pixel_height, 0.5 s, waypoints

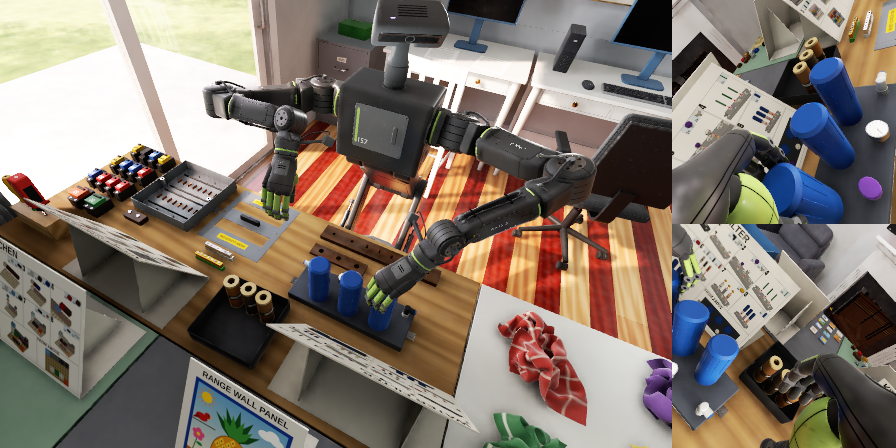R -98 623 652, -1 100 0, -20 0 -98, 53, tips 15 13 124, 21 81 125, 4 80 125, -12 81 122, -28 83 109. L 161 725 454, 0 100 0, 94 0 35, 53, tips 15 -13 124, 21 -81 125, 4 -82 125, -12 -74 122, -28 -77 109. Base. Camera 891, 4 72 69, 100 -5 0

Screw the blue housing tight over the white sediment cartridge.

R287206268500500500501t500500500m500501500r500500500l500500500 L386294166501577501485t498492499i500506499m501505499r500500500l500500500 B500500500
